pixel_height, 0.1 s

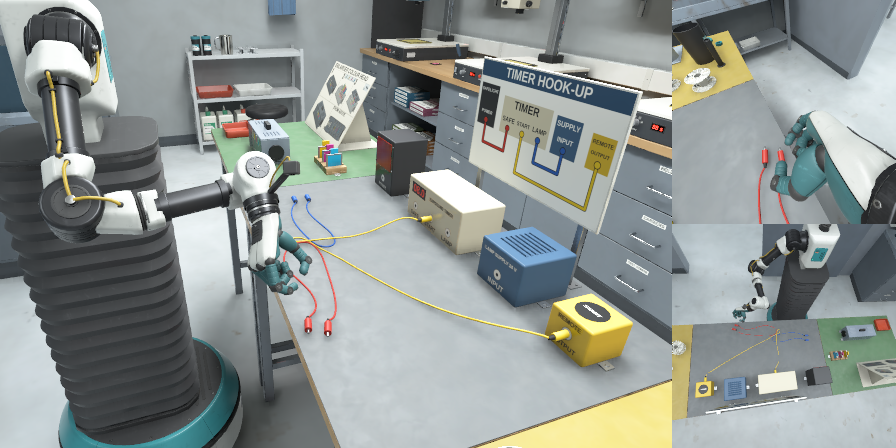R -55 480 690, 64 76 -10, -38 19 -90, 14, tips 17 27 106, 17 67 107, 7 43 74, -10 41 66, -21 39 59. Base. Camera 567, 1 46 89, 100 -1 0

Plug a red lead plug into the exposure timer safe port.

R301284085500502500501t500498500i500501500m500500500r500500500l500500500 B500500500
